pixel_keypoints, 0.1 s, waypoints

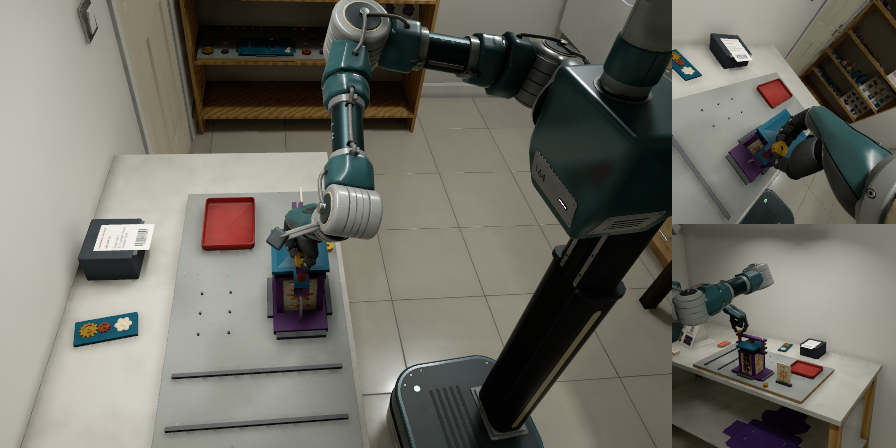R -59 58 892, -8 70 71, -48 -65 59, 18, tips 15 30 124, 23 63 125, 6 63 125, -10 40 63, -21 39 57. Base. Camera 916, 6 -70 -71

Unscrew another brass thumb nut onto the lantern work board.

R468474500469554506463541496t501511497i499494499m499495498r500500498l501500498 B500500500
